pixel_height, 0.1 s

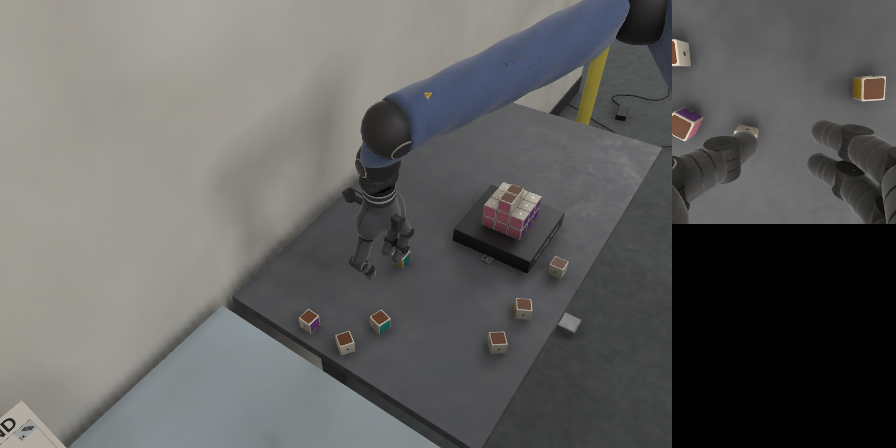R 22 877 789, -1 100 3, 70 -2 71, 42, tips 0 -33 177, 15 32 178, -15 31 178. Base. Camera 1013, -6 70 72, 100 8 0

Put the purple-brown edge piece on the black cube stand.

R355275115501507501500t500500500i500500500m500500500 B500500500
